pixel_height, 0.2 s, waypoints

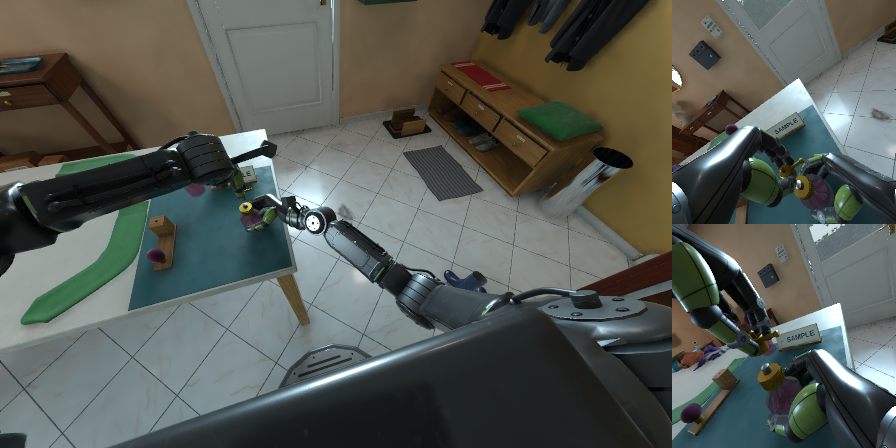R -246 526 394, -88 41 -25, -30 -7 95, 45, tips 15 15 124, 21 74 125, 4 76 125, -12 76 121, -28 71 109. L -240 429 406, -2 100 5, 43 6 -90, 13, tips 15 -33 124, 24 -59 125, 6 -62 125, -10 -42 56, -22 -41 51. Base. Camera 568, 0 81 58, 100 0 0

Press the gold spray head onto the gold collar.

R248218041500500500485t501543486i499479494m500486496r501495499l500500500 L238193145499508500487t501489497i499504498m500505498r500499499l500500500 B500500500
